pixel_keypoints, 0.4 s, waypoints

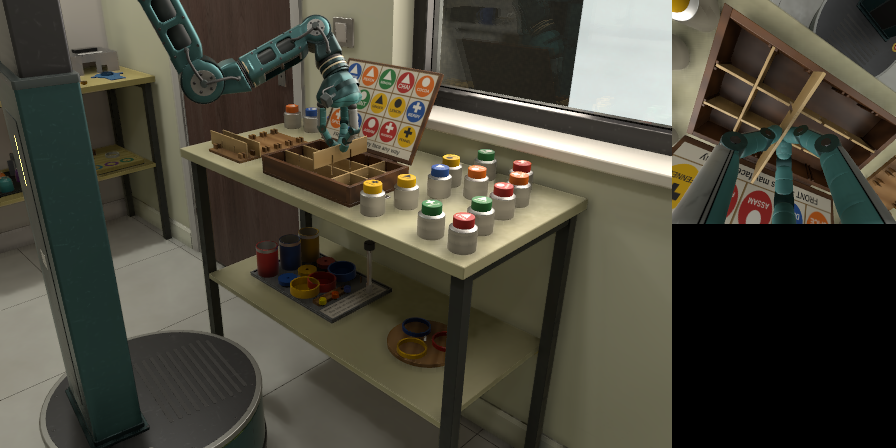R 8 -178 1385, 1 91 41, -68 -29 67, 0, tips 0 -11 153, 5 3 152, -6 3 151. Base. Camera 498, -1 -91 -42

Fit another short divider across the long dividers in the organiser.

R502301504510383496497379507t500526483i478480480m520482482
